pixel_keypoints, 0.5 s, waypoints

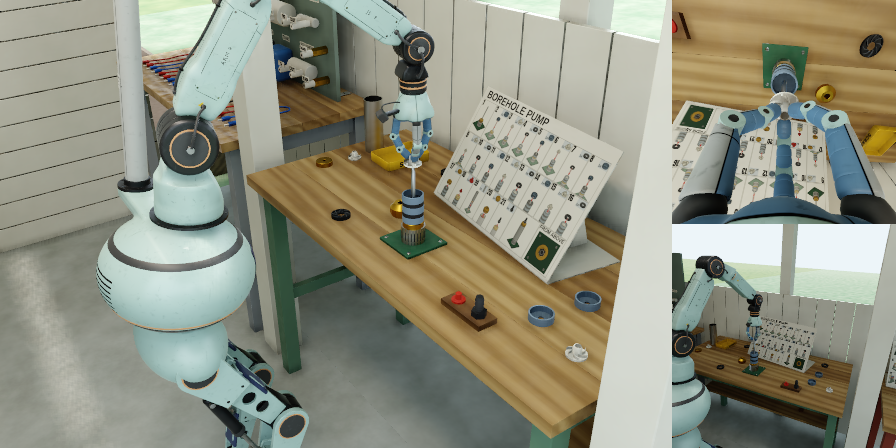R 178 -162 1592, 6 87 49, -9 -48 87, 10, tips 0 -13 146, 12 7 146, -11 6 146. Base. Camera 880, -6 -87 -49

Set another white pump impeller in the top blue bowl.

R576338509577414512574408506t500507496i489493494m510494494
